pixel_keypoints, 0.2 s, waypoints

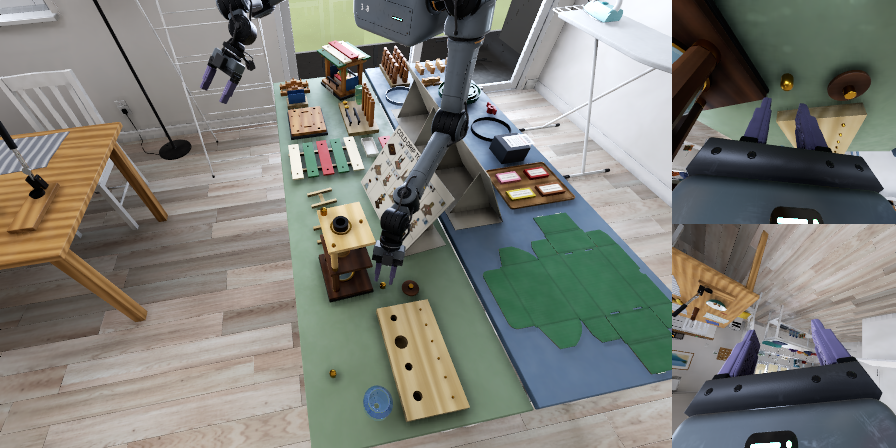R -396 -428 1010, -53 79 29, 80 59 -13, 74. L 158 177 1015, -8 89 45, 96 19 -20, 36. Base. Camera 974, -3 -62 -78

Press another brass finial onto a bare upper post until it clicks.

R394251500 L553532500 B500500500
